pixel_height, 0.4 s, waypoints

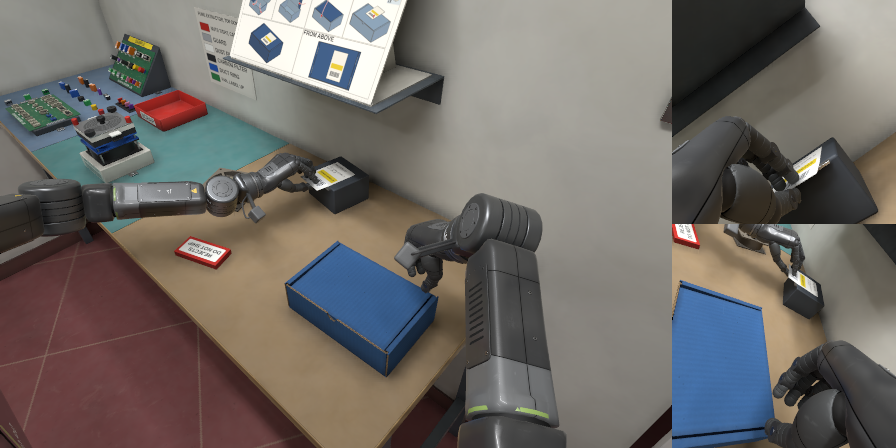R 120 501 459, -2 100 5, -33 -5 94, 20, tips 15 29 124, 21 65 125, 4 65 126, -12 65 122, -28 67 109. L -78 561 833, 62 64 45, -52 77 -37, 2, tips 15 -36 124, 21 -53 126, 4 -54 125, -13 -51 122, -28 -50 109. Base. Camera 643, -2 64 77, 100 3 0

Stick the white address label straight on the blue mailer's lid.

R420276142500500500501t500500500i500500499m500500499r500500500l500500500 L310168117499500500498t501486495i499509497m500504498r501503499l500501500 B500500500
